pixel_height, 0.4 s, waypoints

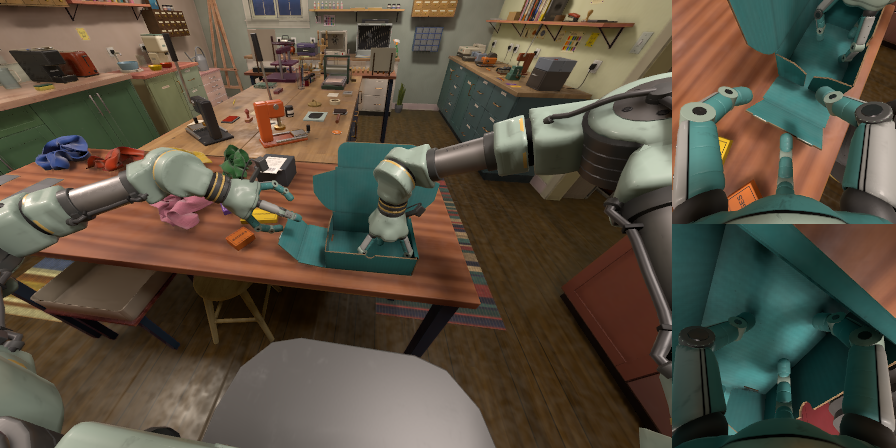R 119 454 376, 0 100 -1, -7 -1 -100, 72, tips 0 -44 147, 37 22 147, -39 22 146. L -123 361 427, 71 65 27, 61 -38 -70, 76, tips 0 48 147, 41 -24 147, -39 -19 147. Base. Camera 472, 0 68 73, 100 0 0

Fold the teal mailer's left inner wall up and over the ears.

R379258000501500500504t500500501i494499501m489502503 L278227058499501500504t500499500i500500501m497495500 B500500500
